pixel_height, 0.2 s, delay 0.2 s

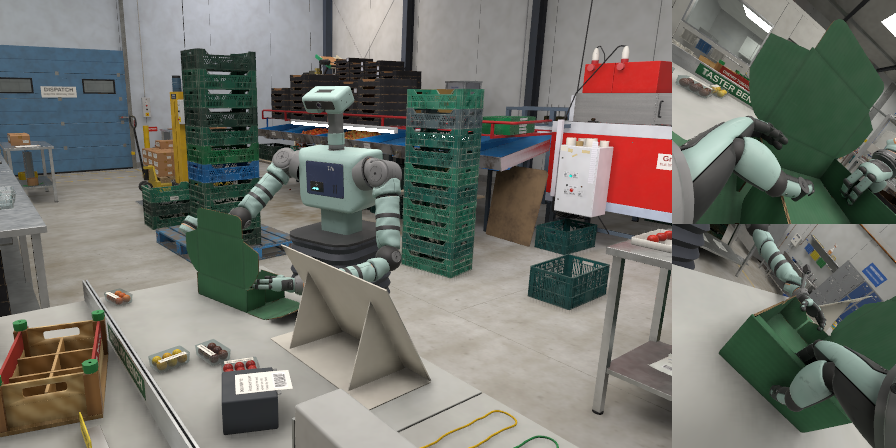R -407 620 1725, 9 99 -8, 76 -12 -64, 5, tips 13 32 103, 17 49 104, 4 49 103. L -239 579 1589, -83 11 55, 56 11 82, 57, tips 16 -5 105, 18 -74 105, 5 -75 105. Base. Camera 655, 0 24 97, 100 -1 0

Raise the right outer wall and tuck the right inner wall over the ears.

R218283014493500492495t501508498i500496499m500499500 L259281071501500500499t496501500i500500500m498500500 B500500500
